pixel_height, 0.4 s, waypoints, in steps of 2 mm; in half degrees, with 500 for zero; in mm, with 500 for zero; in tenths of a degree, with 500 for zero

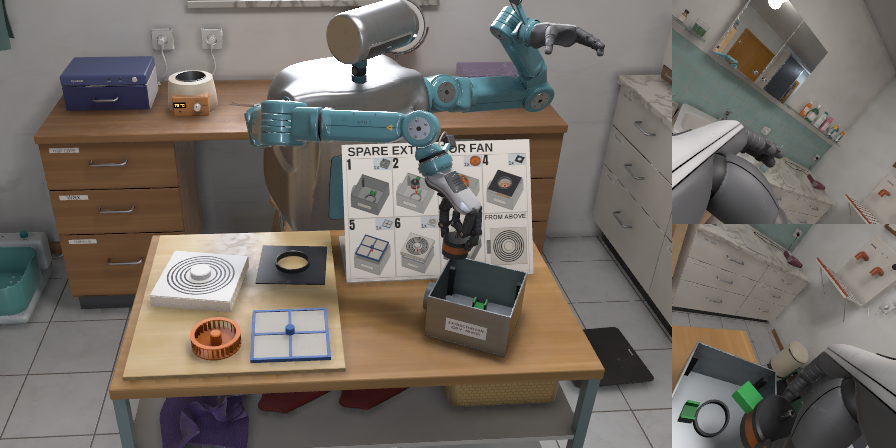R 238 741 1177, -1 100 0, 63 1 -78, 28, tips 15 16 124, 14 74 125, 6 45 63. L 542 507 1614, 4 11 -99, -100 5 -4, 96, tips 15 12 123, 21 -106 124, 4 -106 125. Base. Camera 1818, 0 52 86, 100 -1 0

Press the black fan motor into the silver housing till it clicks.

R477248530500443500484t502534490i506469490m500500501 L573048655 B500500500
